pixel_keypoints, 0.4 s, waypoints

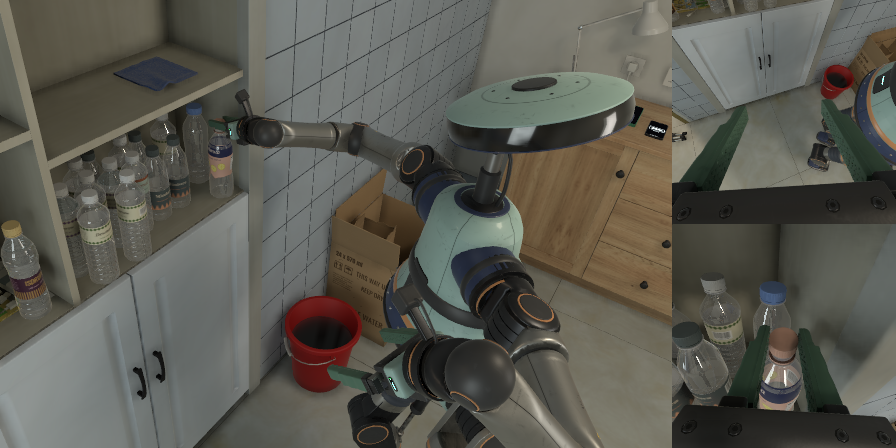R -298 -263 1551, -63 -24 74, 77 -33 55, 30. L 36 170 794, -46 10 88, 77 -44 46, 80. Camera 988, 9 -79 -61

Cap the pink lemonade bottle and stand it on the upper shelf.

R405346498380350507387347497
